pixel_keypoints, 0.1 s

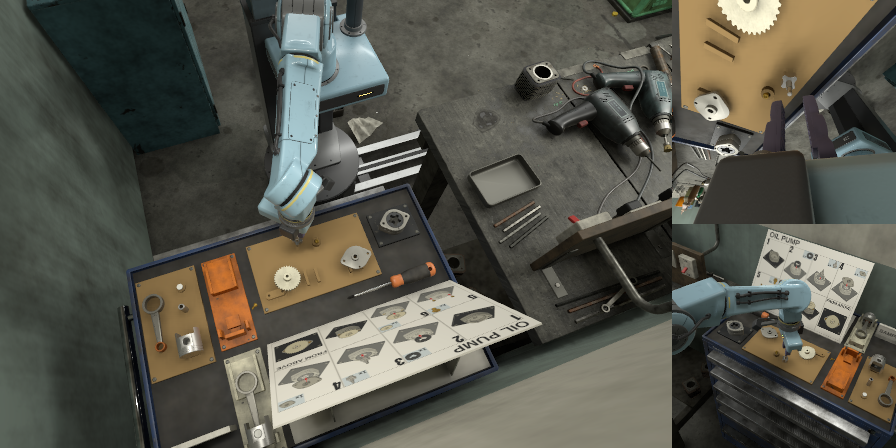R -78 16 868, -3 41 91, -90 -41 15, 20. Base. Camera 874, 3 -41 -91

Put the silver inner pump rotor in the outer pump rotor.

R459474502 B500500500
